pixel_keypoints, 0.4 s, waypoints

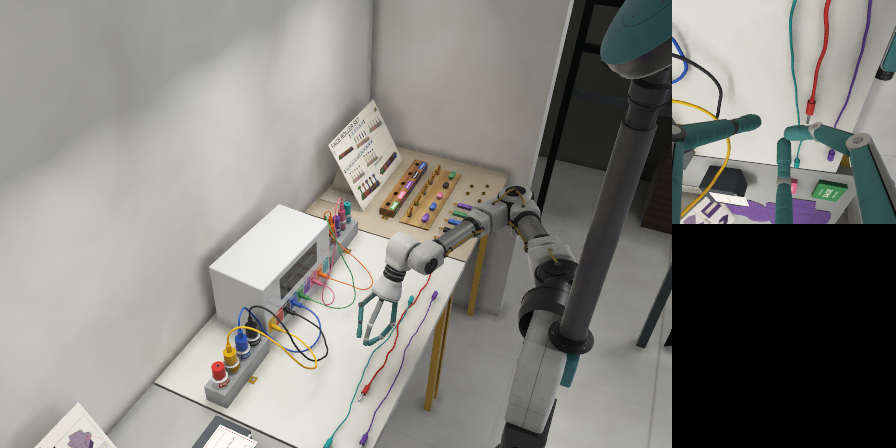R 88 331 1774, -33 91 26, 59 41 -70, 19, tips 0 -34 199, 6 3 200, -6 4 199. Base. Camera 2341, 0 -79 -62

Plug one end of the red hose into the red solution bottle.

R541655513531713501540717508t500500501i499500500m500500500 B500500500
